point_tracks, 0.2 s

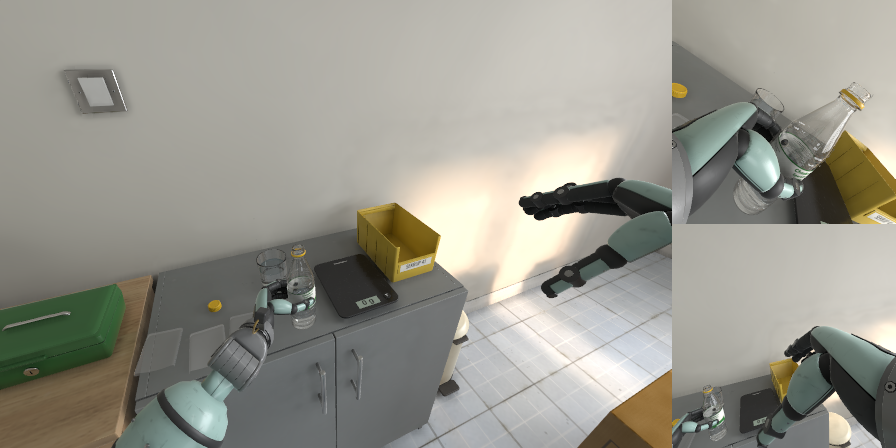R 233 18 320, -62 37 69, 22 -76 61, 96, tips 15 -12 123, 21 106 124, 4 106 125, -13 107 122. L -81 159 648, 74 -6 68, 64 38 -67, 52, tips 17 -14 124, 21 -80 125, 4 -81 125, -12 -79 121. Camera 553, -1 -86 -50
0: (702.8, 191.9, 0.237)
1: (554.1, 285.2, 0.284)
2: (531.2, 202.5, 0.355)
3: (0.015, -0.012, 0.123)
4: (0.021, 0.106, 0.124)
5: (0.004, 0.106, 0.125)
6: (-0.013, 0.107, 0.122)
10: (250.2, 305.9, 0.567)
11: (308.5, 301.4, 0.624)
12: (291.0, 284.5, 0.672)
13: (0.017, -0.014, 0.124)
14: (0.021, -0.080, 0.125)
15: (0.004, -0.081, 0.125)
16: (-0.012, -0.079, 0.121)

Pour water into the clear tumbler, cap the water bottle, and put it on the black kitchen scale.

0: (702.4, 192.0, 0.237)
1: (553.8, 285.1, 0.285)
2: (531.1, 202.5, 0.355)
10: (250.3, 306.0, 0.567)
11: (306.6, 299.7, 0.629)
12: (292.6, 286.3, 0.667)
13: (0.018, -0.033, 0.121)
14: (0.021, -0.070, 0.124)
15: (0.004, -0.074, 0.124)
16: (-0.012, -0.076, 0.121)
